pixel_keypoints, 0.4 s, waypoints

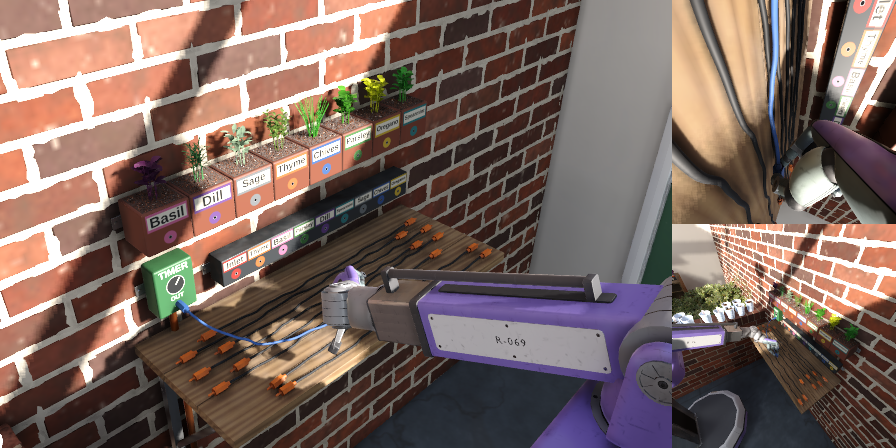R 67 159 1364, 66 23 71, -61 -39 69, 0, tips 16 37 121, 16 62 122, 7 32 70, -8 28 65, -16 31 56. Base. Camera 878, 0 -85 -53

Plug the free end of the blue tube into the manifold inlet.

R483586480525603482519596482t502518492i503481494m500499500r500500498l500500502 B500500500
